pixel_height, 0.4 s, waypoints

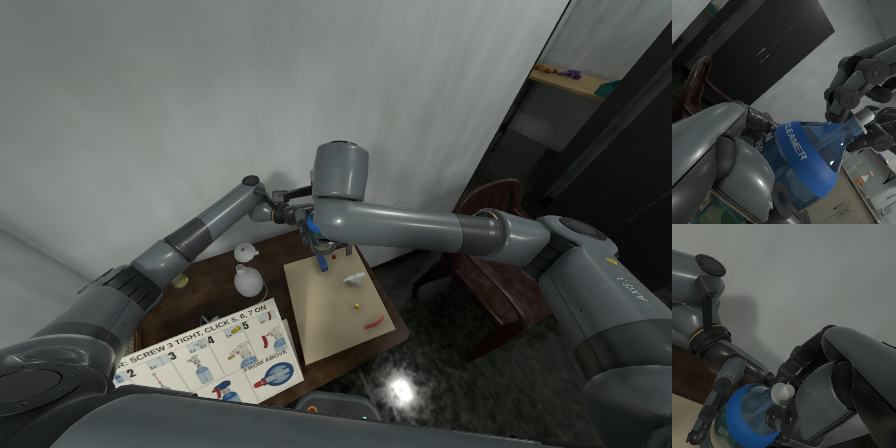R -32 364 376, -3 99 11, -15 -11 98, 15, tips 18 30 123, 25 64 124, 6 57 124, -14 43 56. L -26 446 370, 58 3 -82, -82 -1 -58, 92, tips 17 12 122, 28 -95 125, 6 -98 125, -17 -98 121. Base. Head 6 49. Camera 803, 0 75 66, 100 0 0

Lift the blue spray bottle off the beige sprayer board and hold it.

R321205440500500500486t505528489i498480492m500494497r500500500 L325230357500500500494t500500500i500507500m500508500r500508500 B500500500 E500500
